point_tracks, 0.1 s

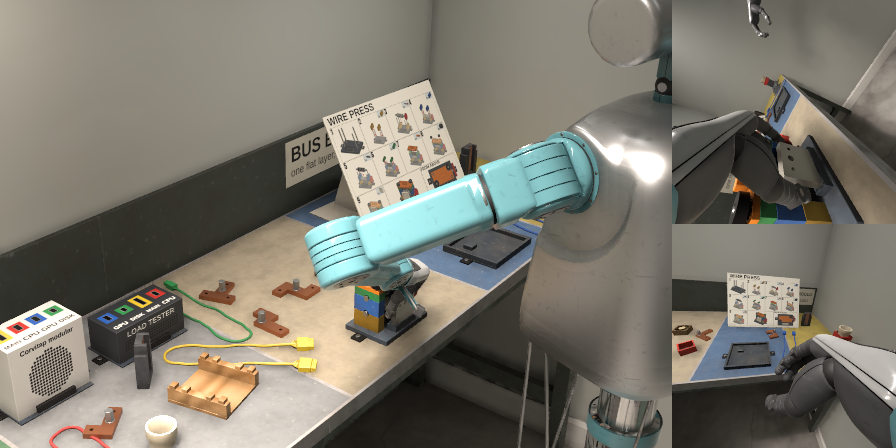R 620 -64 1983, -54 83 16, -38 -41 83, 31, tips 15 24 125, 24 70 126, 7 70 126. L 133 150 1814, -18 63 75, -62 53 -59, 48, tips 15 -4 124, 15 -90 125, 6 -43 68. Base. Camera 1002, 1 -90 -44
0: (655.1, 146.7, 1.963)
1: (629.5, 197.9, 1.962)
2: (614.5, 188.8, 2.004)
3: (0.015, 0.024, 0.125)
4: (0.024, 0.070, 0.126)
5: (0.007, 0.070, 0.126)
10: (417.4, 262.7, 1.724)
11: (392.2, 308.9, 1.794)
12: (411.8, 289.2, 1.834)
13: (0.015, -0.004, 0.124)
14: (0.015, -0.090, 0.125)
15: (0.006, -0.043, 0.068)
base: (0.000, 0.000, 0.000)

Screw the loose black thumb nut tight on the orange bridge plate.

0: (655.1, 146.6, 1.963)
1: (629.4, 197.7, 1.962)
2: (614.5, 188.7, 2.004)
4: (0.024, 0.069, 0.126)
5: (0.007, 0.070, 0.125)
10: (417.4, 262.4, 1.724)
11: (392.0, 308.9, 1.794)
12: (412.0, 288.8, 1.834)
13: (0.015, -0.003, 0.124)
15: (0.006, -0.044, 0.073)
